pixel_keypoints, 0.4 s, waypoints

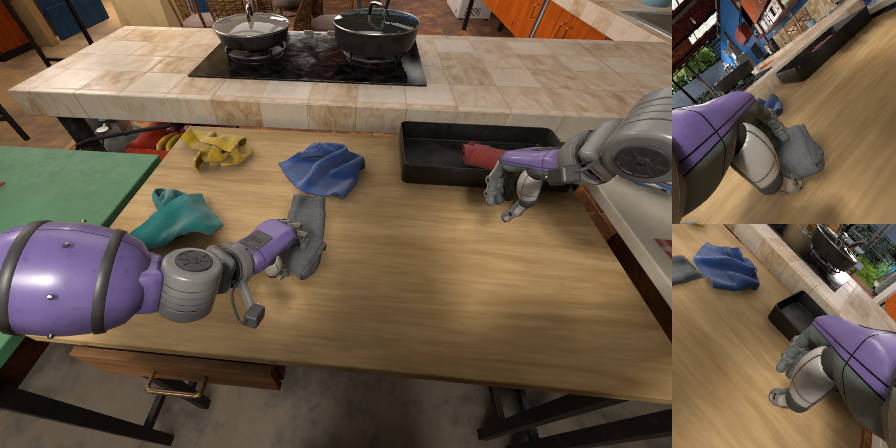R 277 -30 496, 0 66 75, -20 -73 65, 22, tips 15 28 124, 21 65 125, 4 65 125, -13 66 122. L -82 64 561, 18 38 91, -46 85 -26, 46, tips 15 -16 125, 21 -77 125, 4 -77 125, -12 -78 122. Base. Head 0 49. Camera 1305, 0 -66 -75

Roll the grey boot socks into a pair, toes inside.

R699380500671487497655458503t500500500i500501500m500500500r500500500 L438520537451574527467534528t500500500i500500500m500500500r500500500 B500500500 E500500
